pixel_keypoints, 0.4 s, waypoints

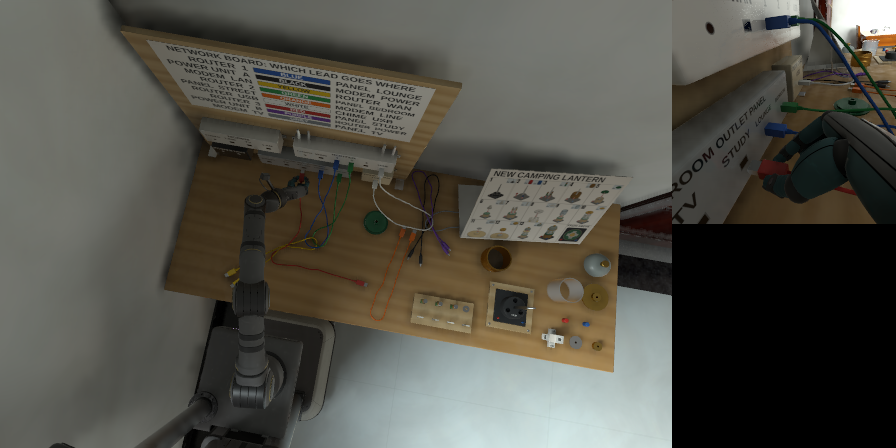R -114 -153 1331, 13 -62 78, 98 21 0, 5, tips 11 25 104, 13 49 105, 5 37 53. Base. Camera 1356, 1 -19 -98

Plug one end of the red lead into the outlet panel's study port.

R458459500464429500468431501t502510497i501491497
